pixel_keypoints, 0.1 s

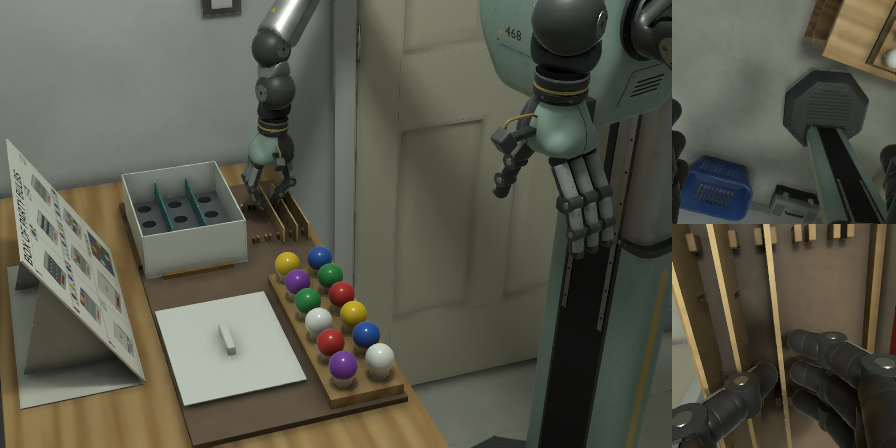R -137 -52 1965, -10 87 48, -94 7 -32, 8, tips 0 -13 145, 23 12 146, 0 12 147, -23 12 146. L 245 -15 1141, 0 86 51, -55 -42 72, 126, tips 0 76 145, 23 -74 147, 0 -74 147, -23 -74 147. Base. Camera 1014, 0 -86 -51

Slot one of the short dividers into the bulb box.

R435381501440461501424463500i500500500m500500500r500499500 L718340500 B500500500
